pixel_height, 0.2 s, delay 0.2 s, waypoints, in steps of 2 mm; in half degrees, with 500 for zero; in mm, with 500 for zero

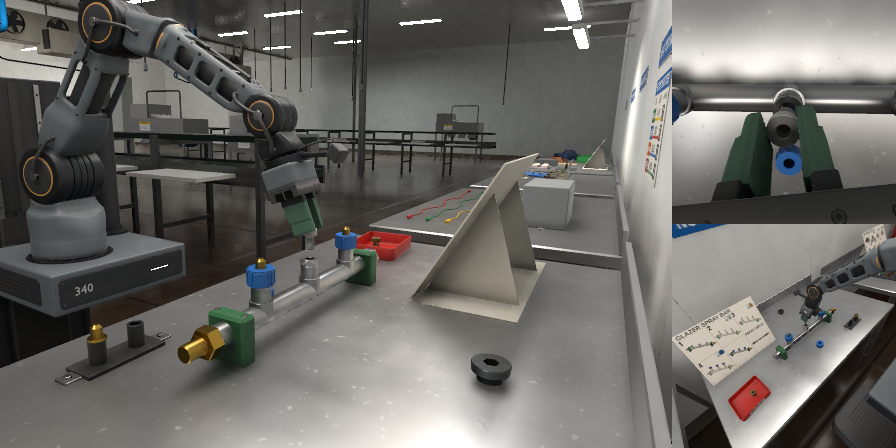R -46 161 773, 33 94 -12, -34 0 -94, 22. Camera 1178, 0 20 98, 100 -2 0

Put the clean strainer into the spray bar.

R306225507500501500478
